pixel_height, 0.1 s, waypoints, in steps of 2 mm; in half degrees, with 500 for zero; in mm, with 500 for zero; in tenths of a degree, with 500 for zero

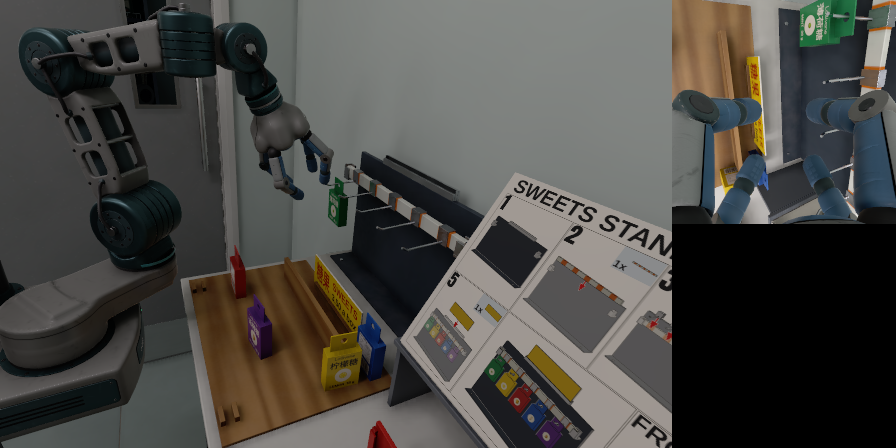R -45 243 712, 40 87 28, 88 -28 -39, 62, tips 0 -40 158, 40 0 158, 0 40 158, -40 0 158. Base. Camera 1400, 3 43 90, 100 -7 0

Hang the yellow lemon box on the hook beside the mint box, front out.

R300184577500499507499t500501500i500500500m500500500r500500500 B500500500
